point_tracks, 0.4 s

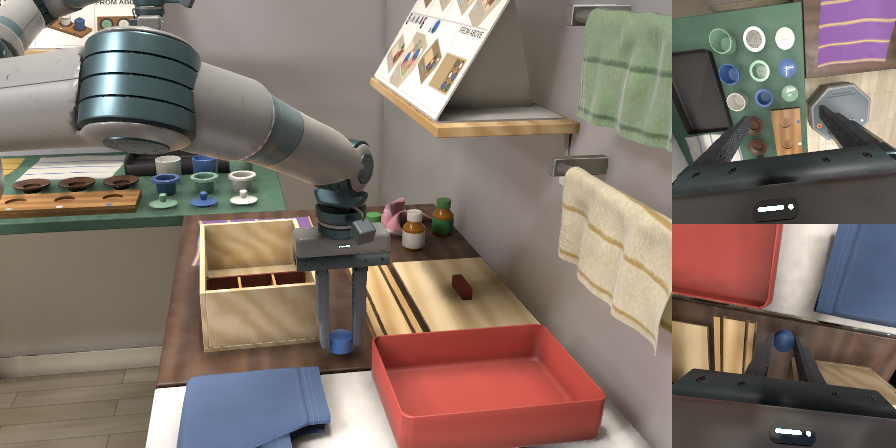R 7 163 986, 0 94 35, -98 7 -17, 36. L -409 -304 1546, 0 94 35, 19 34 -92, 128. Base. Camera 532, 0 -94 -35
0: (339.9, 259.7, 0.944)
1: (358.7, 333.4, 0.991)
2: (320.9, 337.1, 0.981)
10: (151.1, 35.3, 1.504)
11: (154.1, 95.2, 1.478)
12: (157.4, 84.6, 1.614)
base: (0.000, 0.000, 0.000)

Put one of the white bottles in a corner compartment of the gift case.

0: (337.9, 226.0, 0.897)
1: (355.6, 305.3, 0.943)
2: (320.0, 308.5, 0.934)
10: (151.0, 35.4, 1.504)
11: (154.1, 95.3, 1.478)
12: (157.4, 84.7, 1.614)
base: (0.000, 0.000, 0.001)
